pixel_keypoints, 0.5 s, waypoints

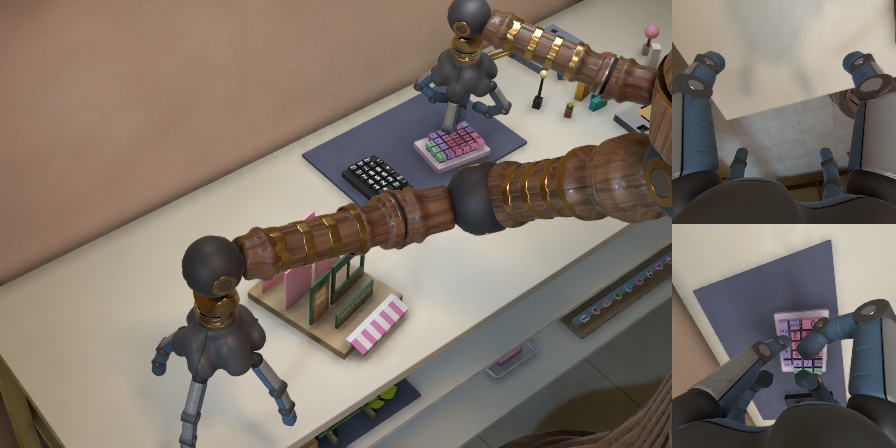R 261 -229 2178, 4 57 82, -38 77 -51, 15, tips 0 0 179, 34 0 132, 0 34 132, -34 0 132. L -171 253 1579, -3 70 71, 39 -65 65, 195, tips 0 110 179, 110 0 179, 0 -110 179, -110 0 179. Base. Camera 1469, 3 -70 -72

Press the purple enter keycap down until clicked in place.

R616283505628332502616346506t500500500i500500500m500500500r500500500 L383674500 B500500500
